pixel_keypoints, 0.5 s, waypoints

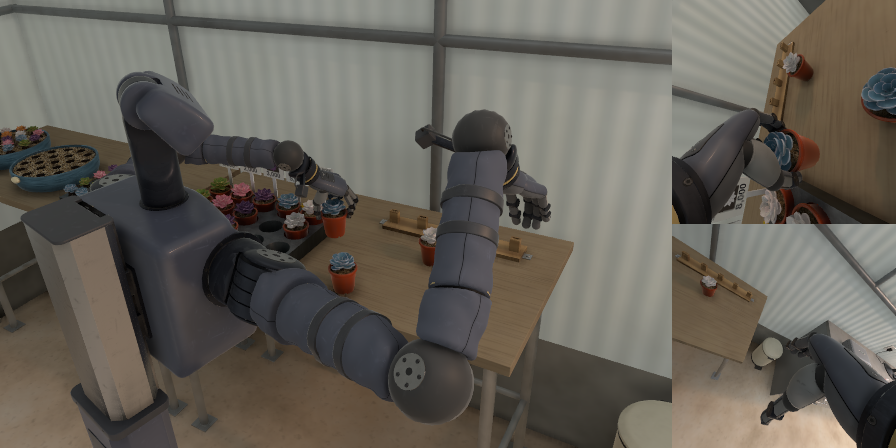R 258 15 936, 6 87 49, 69 -39 61, 96, tips 15 -12 123, 21 106 124, 4 106 125, -13 107 122, -28 104 102. L -4 -28 1565, 2 70 72, -99 12 -9, 62, tips 15 -7 124, 23 -83 126, 6 -85 125, -10 -40 59, -21 -40 54. Base. Camera 875, -6 -87 -49

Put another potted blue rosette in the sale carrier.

R670407500t500500500 L463394511454450509479445510t500487500i499506500m500507499r499498497l500498497 B500500500
